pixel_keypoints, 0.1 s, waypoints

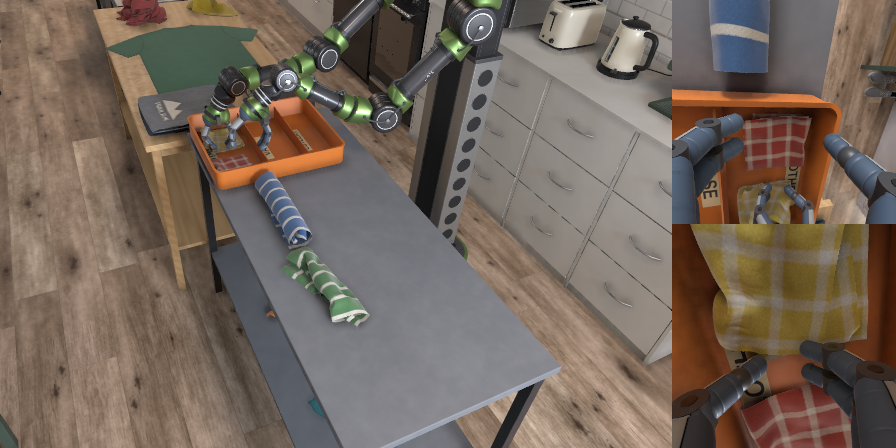R -399 -276 1887, -1 74 67, 93 -24 27, 29, tips 0 -24 146, 12 22 147, -12 23 147. L -273 -249 1688, -27 79 55, -86 6 -50, 71, tips 0 45 146, 12 -44 147, -12 -44 147. Base. Camera 1083, 5 -75 -65

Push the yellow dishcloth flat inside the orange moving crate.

R380336502377385501394380502t500500500i500500500m500500500 L419327500395378499426379502t500500500i500500500m500500500 B500500500
